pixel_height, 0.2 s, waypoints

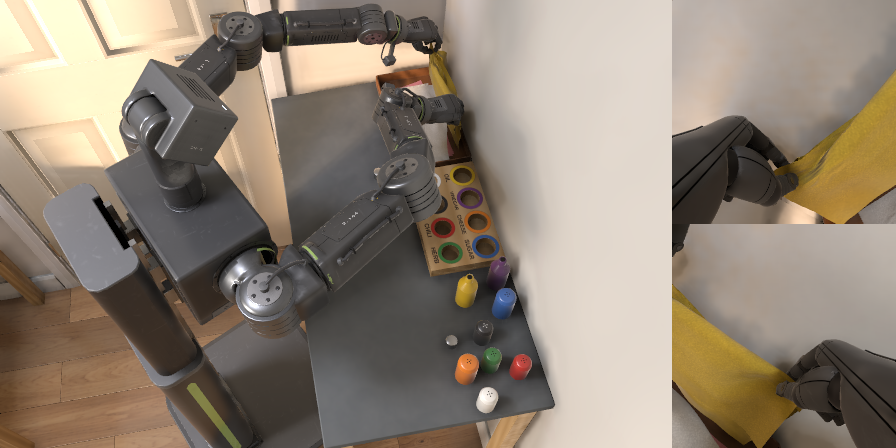R 185 1195 1005, 30 93 22, 90 -36 26, 0, tips 15 52 100, 13 63 105, 5 40 56, -8 36 47, -18 35 43. L 156 1175 1199, 30 93 23, -92 35 -18, 0, tips 13 -37 103, 13 -49 104, 6 -38 53, -9 -36 47, -18 -35 43. Base. Camera 1311, -5 85 52, 100 6 0

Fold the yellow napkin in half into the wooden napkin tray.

R449120104501501500500t500506497i501487497m500500499r500499501l500500500 L433054121500500500500t501491496i502510497m500500500r500501500l500500500 B500500500
